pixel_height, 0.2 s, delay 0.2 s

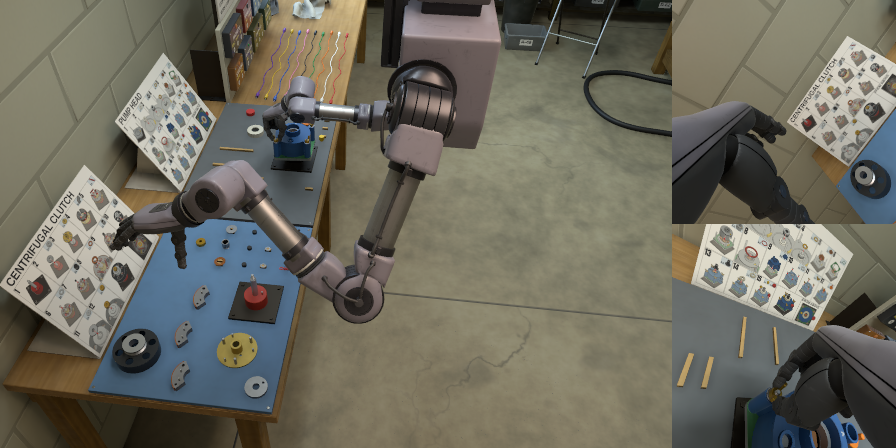R -194 1090 1505, 0 100 -1, -82 1 57, 0, tips 12 36 123, 21 57 125, 5 44 66, -12 41 59, -27 38 54. L -349 805 744, -29 94 -17, 91 21 -36, 96, tips 15 12 123, 26 -105 124, 5 -106 125, -16 -106 122, -40 -102 103. Base. Camera 1213, 0 70 71, 100 0 0

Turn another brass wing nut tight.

R276136124501560500500t506520492i498478489m500501496r500500498l500501498 L154250407 B500500500
